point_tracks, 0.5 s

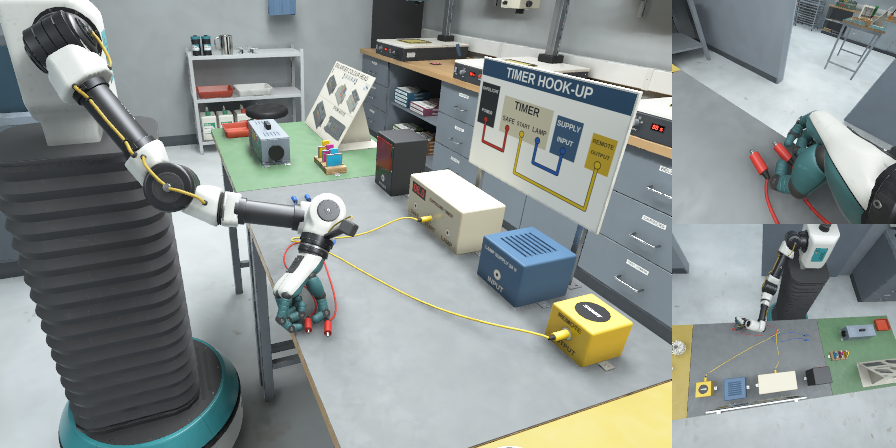R -52 195 858, 24 97 9, -82 25 -51, 11, tips 17 28 106, 17 65 108, 7 43 74, -10 41 66, -21 39 59. Base. Camera 567, 1 -89 -46
0: (291.1, 266.1, 0.847)
1: (314.3, 325.0, 0.866)
2: (299.7, 331.2, 0.850)
3: (0.017, 0.028, 0.106)
4: (0.017, 0.065, 0.108)
5: (0.007, 0.043, 0.074)
6: (-0.010, 0.041, 0.066)
7: (-0.021, 0.039, 0.059)
base: (0.000, 0.000, 0.000)

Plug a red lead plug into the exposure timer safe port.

0: (291.0, 267.8, 0.849)
1: (312.3, 327.4, 0.866)
2: (301.9, 332.0, 0.854)
3: (0.017, 0.033, 0.106)
4: (0.018, 0.056, 0.108)
